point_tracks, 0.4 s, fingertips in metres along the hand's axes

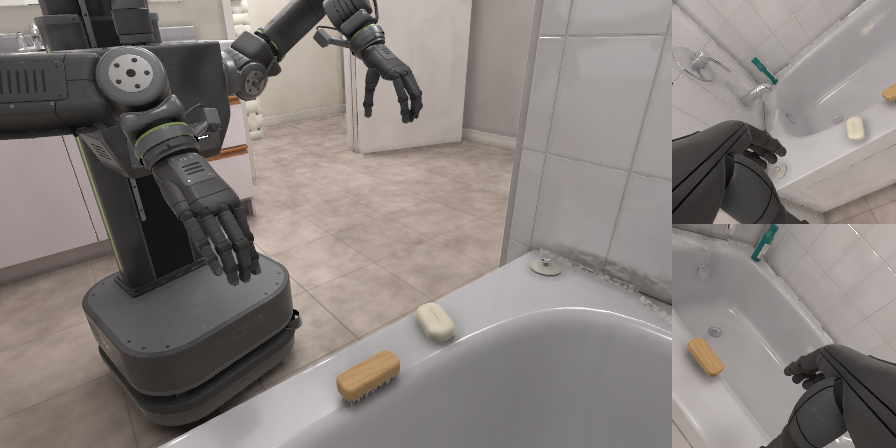R -127 34 470, 5 90 44, 73 26 -63, 81, tips 13 -10 103, 18 89 104, 3 90 105, -11 90 102, -24 88 86. L 92 -198 741, 5 90 44, -73 -26 63, 74, tips 13 4 104, 18 -82 106, 3 -83 105, -11 -83 102, -24 -83 88. Camera 453, -6 -90 -44
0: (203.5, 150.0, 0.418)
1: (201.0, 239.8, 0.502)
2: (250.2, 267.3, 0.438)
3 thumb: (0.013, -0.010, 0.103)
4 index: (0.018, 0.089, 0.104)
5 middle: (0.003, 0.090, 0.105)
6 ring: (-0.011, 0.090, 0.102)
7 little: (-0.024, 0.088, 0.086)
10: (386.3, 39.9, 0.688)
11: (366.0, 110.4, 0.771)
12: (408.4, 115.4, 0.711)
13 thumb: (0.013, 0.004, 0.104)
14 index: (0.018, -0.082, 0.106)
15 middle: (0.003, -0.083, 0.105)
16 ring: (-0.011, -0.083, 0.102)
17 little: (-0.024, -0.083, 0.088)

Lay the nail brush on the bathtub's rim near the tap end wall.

0: (141.9, 164.5, 0.386)
1: (150.3, 257.8, 0.470)
2: (195.4, 290.3, 0.406)
10: (389.6, 72.2, 0.768)
11: (375.1, 133.7, 0.844)
12: (404.7, 138.4, 0.798)
13 thumb: (0.013, -0.004, 0.105)
14 index: (0.018, -0.074, 0.106)
15 middle: (0.003, -0.075, 0.105)
16 ring: (-0.010, -0.074, 0.102)
17 little: (-0.024, -0.076, 0.091)
